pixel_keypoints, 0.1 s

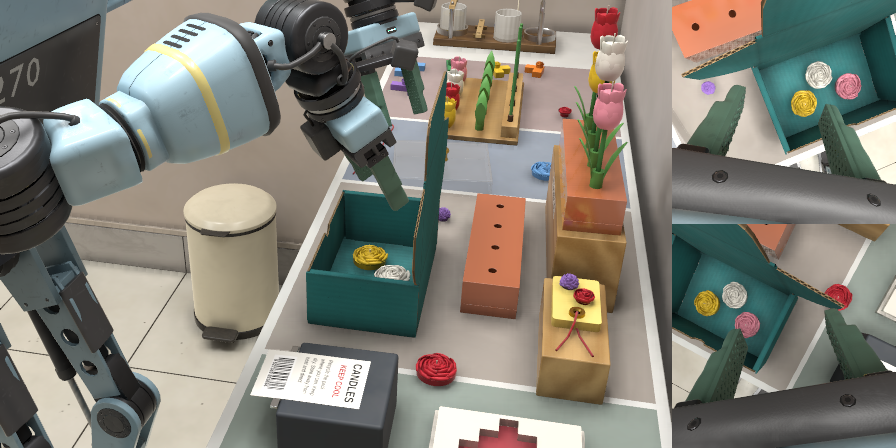R 49 -46 995, 40 66 63, 44 46 -77, 66. L 87 -151 1196, 29 94 20, -71 35 -61, 62. Base. Camera 1547, 0 -86 -51

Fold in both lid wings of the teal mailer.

R504312506528406506566453507 L545180515547320513591298507
